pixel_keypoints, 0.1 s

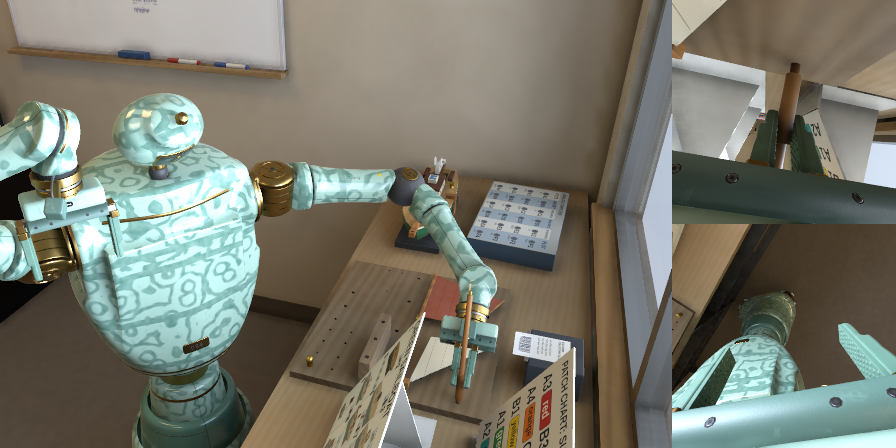R -399 55 954, 1 87 50, -85 27 -45, 110. L 246 310 1218, -25 89 -38, 95 14 -29, 14. Base. Camera 1800, -1 -87 -50

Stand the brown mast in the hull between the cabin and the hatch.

R226448500 L633643498628731499618727496 B500500500
